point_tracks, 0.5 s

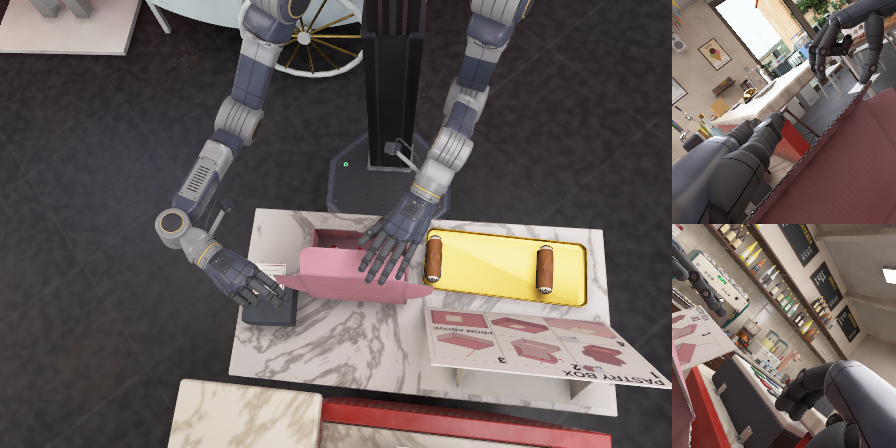R -129 145 962, 60 65 46, 53 10 -84, 60, tips 15 9 124, 24 84 125, 6 84 125, -10 40 66, -21 40 59. L 107 52 988, -17 66 73, 54 -56 63, 29, tips 56 -104 74, 27 -143 97, 5 -153 102, -18 -144 98, -40 -123 85. Base. Camera 1195, -10 -33 -94
0: (229.2, 258.0, 0.907)
1: (263.1, 290.4, 0.996)
2: (279.9, 299.4, 0.928)
3: (0.015, 0.009, 0.124)
4: (0.024, 0.084, 0.125)
5: (0.006, 0.084, 0.125)
6: (-0.010, 0.040, 0.066)
7: (-0.021, 0.040, 0.059)
10: (402.6, 208.7, 0.900)
11: (392.4, 241.3, 1.003)
12: (381.2, 255.5, 0.972)
13: (0.056, -0.104, 0.074)
14: (0.027, -0.143, 0.097)
15: (0.005, -0.153, 0.102)
16: (-0.018, -0.144, 0.098)
17: (-0.040, -0.123, 0.085)
base: (0.000, 0.000, 0.000)

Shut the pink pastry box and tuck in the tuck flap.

0: (236.1, 260.5, 0.920)
1: (269.9, 290.2, 1.011)
2: (286.8, 300.0, 0.944)
6: (-0.010, 0.040, 0.065)
10: (401.2, 226.6, 0.957)
11: (391.7, 255.9, 1.060)
12: (381.0, 269.7, 1.029)
14: (0.027, -0.144, 0.097)
15: (0.005, -0.154, 0.102)
16: (-0.018, -0.145, 0.098)
17: (-0.040, -0.123, 0.086)
